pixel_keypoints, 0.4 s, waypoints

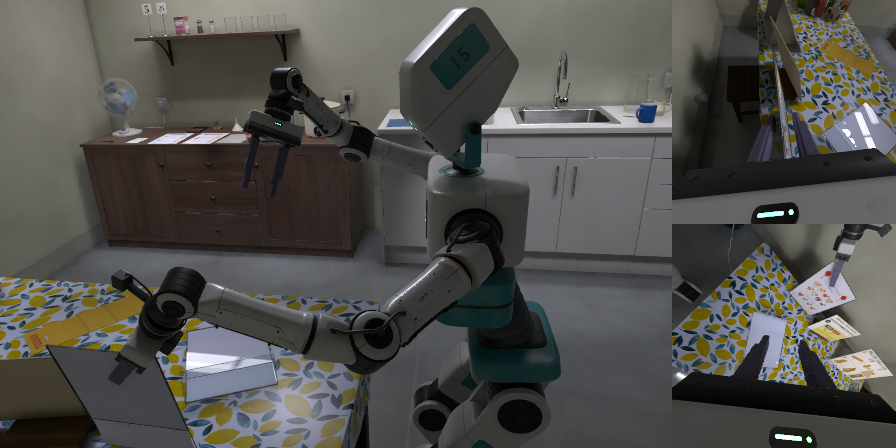R -179 -82 1207, -25 97 -5, -88 -25 -40, 55. L -377 255 929, -57 59 57, 20 -58 79, 31. Base. Camera 825, -6 -92 -38

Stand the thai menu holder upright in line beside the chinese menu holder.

R435371500 L303610468287647471272680470 B500500500
